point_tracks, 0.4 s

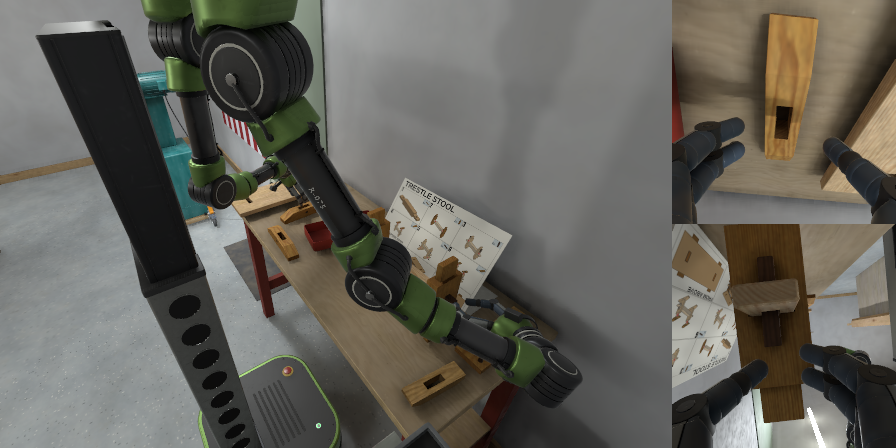R 305 197 807, -55 -21 81, -82 33 -47, 27, tips 0 -22 145, 12 22 147, -12 22 147. L -165 -114 1453, 30 65 70, -58 -46 67, 67, tips 0 43 145, 12 -42 146, -12 -41 147. Base. Camera 833, -2 -82 -57
0: (513.5, 329.5, 0.710)
1: (470.4, 301.7, 0.818)
2: (457.7, 310.5, 0.796)
3: (0.000, -0.022, 0.145)
4: (0.012, 0.022, 0.147)
5: (-0.012, 0.022, 0.147)
10: (285.1, 175.3, 1.369)
11: (291.3, 192.2, 1.483)
12: (301.6, 200.5, 1.424)
13: (0.000, 0.043, 0.145)
14: (0.012, -0.042, 0.146)
15: (-0.012, -0.041, 0.147)
base: (0.000, 0.000, 0.000)

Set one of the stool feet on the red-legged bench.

4: (0.012, 0.022, 0.146)
10: (289.8, 182.9, 1.401)
11: (296.5, 199.9, 1.509)
12: (304.7, 206.8, 1.460)
13: (0.000, 0.031, 0.144)
14: (0.012, -0.032, 0.146)
15: (-0.012, -0.032, 0.146)
